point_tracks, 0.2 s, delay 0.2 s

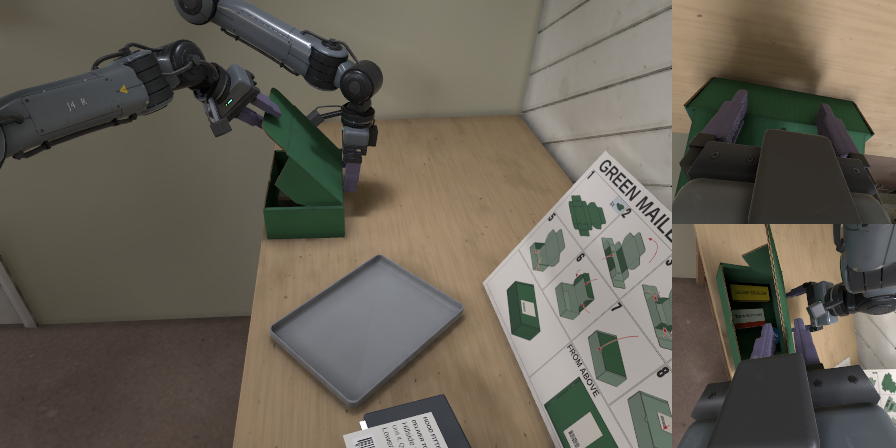R -132 -209 963, 58 21 79, 74 -55 -40, 27. L 30 -109 1092, -10 80 59, 1 59 -80, 91. Base. Camera 1455, -3 -80 -59
0: (219.1, 88.3, 0.869)
1: (258.2, 122.3, 0.972)
2: (274.9, 107.0, 0.954)
10: (355.2, 122.6, 1.022)
11: (349.4, 186.6, 1.048)
12: (347.8, 160.6, 1.137)
base: (0.000, 0.000, 0.000)

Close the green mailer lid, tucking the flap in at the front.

0: (224.6, 92.8, 0.881)
1: (267.4, 121.3, 0.979)
2: (274.4, 114.8, 0.971)
10: (354.8, 123.1, 1.022)
11: (348.9, 187.0, 1.048)
12: (347.4, 160.9, 1.137)
